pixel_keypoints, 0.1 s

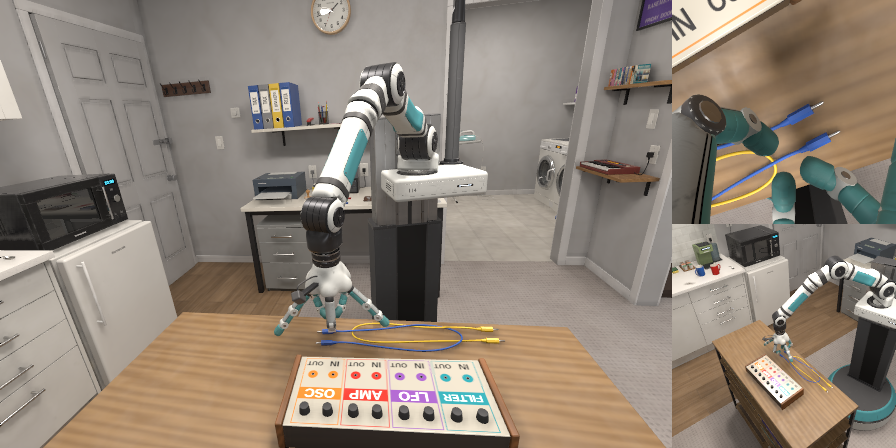R -9 220 708, 7 94 33, -4 -32 95, 24, tips 0 -20 133, 113 -37 129, 12 16 133, -12 16 133, -113 -37 129. Base. Camera 505, -7 -94 -33

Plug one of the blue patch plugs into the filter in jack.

R491575502495656497495636506t500501499i500500500m500500500r500500500l500500500
